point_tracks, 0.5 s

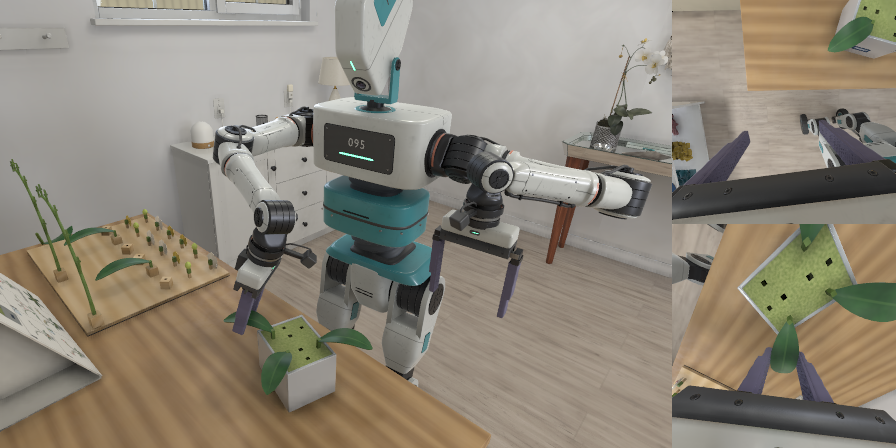R -191 200 908, -31 82 47, -23 42 -88, 44. L 260 144 859, -2 90 43, -81 -27 52, 128. Base. Camera 713, 2 -90 -43
0: (257.0, 274.5, 0.851)
1: (250.0, 309.3, 0.936)
2: (237.4, 328.0, 0.879)
10: (475.6, 242.2, 0.807)
11: (431.3, 282.8, 0.898)
12: (503.5, 309.6, 0.820)
base: (0.000, 0.000, 0.000)

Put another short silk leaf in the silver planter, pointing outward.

0: (256.9, 274.9, 0.851)
1: (250.9, 308.3, 0.941)
2: (236.4, 330.0, 0.875)
